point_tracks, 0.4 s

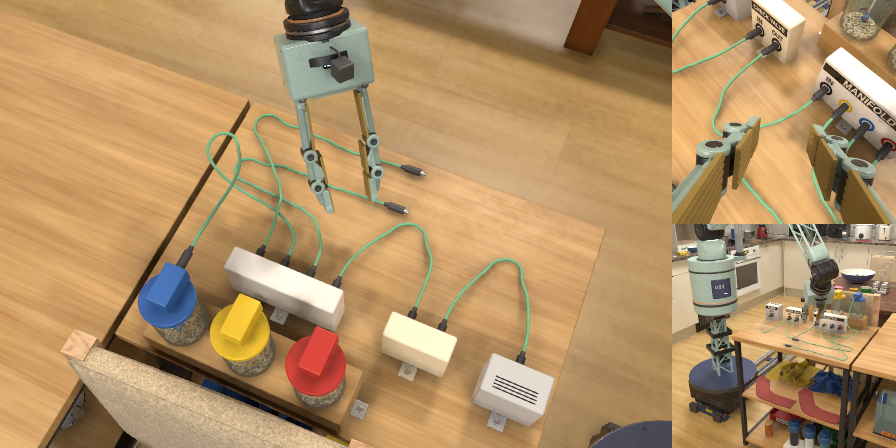R 18 -53 1058, 17 87 46, -96 25 -11, 56. Base. Camera 1795, -3 -44 -90
0: (333.1, 113.4, 1.003)
1: (371.1, 182.1, 1.062)
2: (322.8, 194.4, 1.054)
base: (0.000, 0.000, 0.000)

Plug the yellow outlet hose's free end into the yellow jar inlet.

0: (328.1, 116.4, 1.015)
1: (376.4, 172.7, 1.082)
2: (335.3, 197.1, 1.064)
